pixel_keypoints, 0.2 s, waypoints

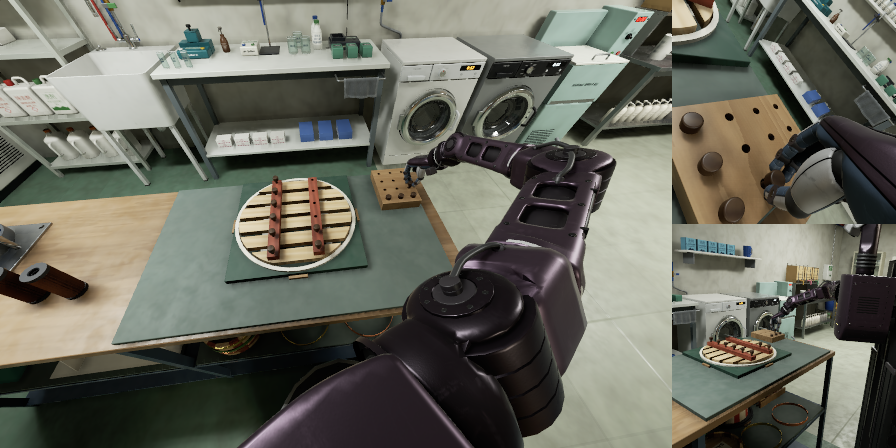R 251 -140 745, 1 62 78, -53 -66 53, 11, tips 13 27 104, 20 51 106, 5 49 105, -8 34 53, -18 33 48. Base. Head -38 52. Camera 570, 0 -62 -78

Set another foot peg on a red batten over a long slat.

R587372456578426465574421458t501513495i499491497m500493497r500500498l501500498 B500500500
